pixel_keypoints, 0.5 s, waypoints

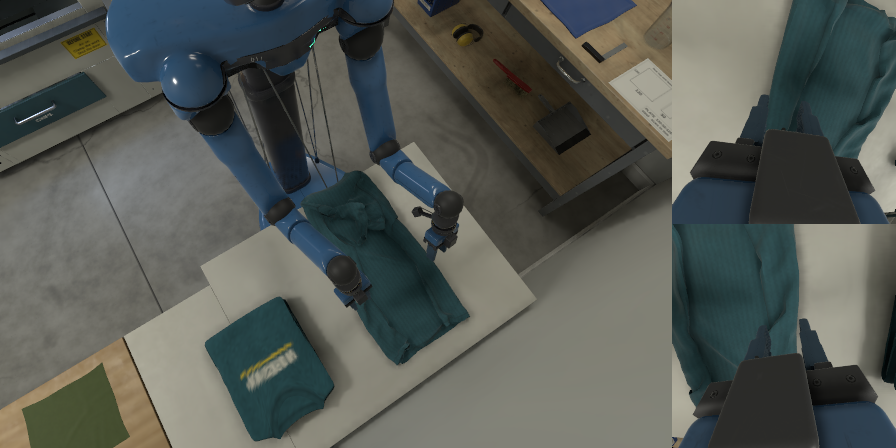R 73 229 1110, 26 50 82, -78 61 -13, 40. L 315 87 1154, 7 62 78, -79 52 -34, 40. Base. Camera 1243, 0 -30 -95

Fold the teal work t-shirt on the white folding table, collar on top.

R512584507530595505513611511 L602501505587542508602528505 B500500500
